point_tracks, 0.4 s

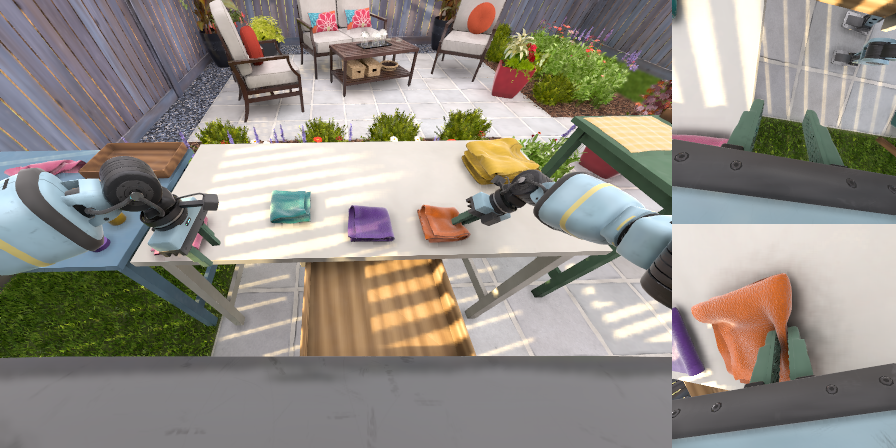R 385 -7 720, -43 38 82, 90 27 35, 11. L -290 63 524, 17 61 77, -1 78 -62, 45. Base. Head 0 52. Camera 1361, 0 -62 -78
0: (495.6, 203.6, 0.622)
1: (453.7, 219.3, 0.714)
2: (460.7, 222.0, 0.725)
10: (170.9, 217.5, 0.432)
11: (203.8, 263.1, 0.504)
12: (213.6, 238.8, 0.544)
base: (0.000, 0.000, 0.000)
head: (-0.001, 0.899)

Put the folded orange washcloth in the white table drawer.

0: (498.2, 196.5, 0.600)
1: (456.2, 214.5, 0.696)
2: (463.0, 216.8, 0.705)
10: (171.0, 217.6, 0.432)
11: (203.8, 263.1, 0.504)
12: (213.7, 238.8, 0.545)
head: (0.001, 0.898)
